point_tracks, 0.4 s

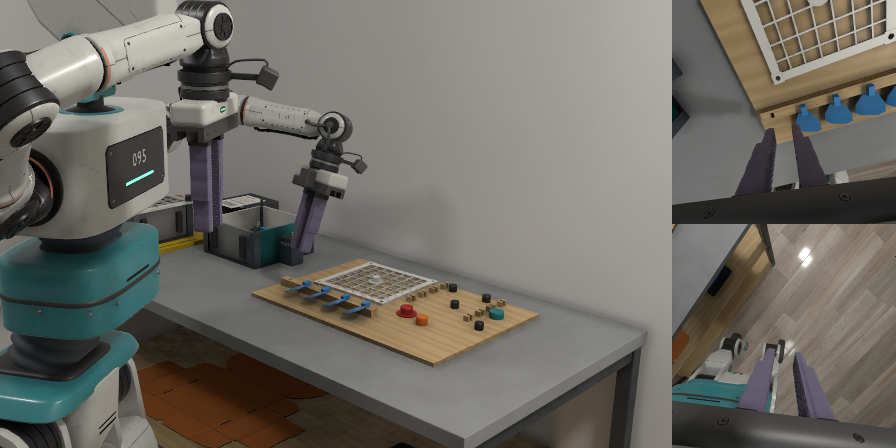R -174 -6 1223, -1 96 27, -23 26 -94, 26. L -74 44 1906, -28 96 7, 58 23 -78, 23. Base. Camera 1521, 2 -96 -27
0: (205.1, 131.1, 1.190)
1: (213.2, 214.2, 1.245)
2: (201.0, 222.8, 1.201)
10: (316.0, 189.5, 1.897)
11: (305.8, 246.3, 1.889)
12: (294.6, 241.3, 1.922)
base: (0.000, 0.000, 0.000)

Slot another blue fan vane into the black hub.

0: (205.1, 131.0, 1.190)
1: (213.1, 214.1, 1.245)
2: (201.0, 222.7, 1.202)
10: (323.0, 207.3, 1.885)
11: (312.9, 264.3, 1.865)
12: (298.6, 259.6, 1.893)
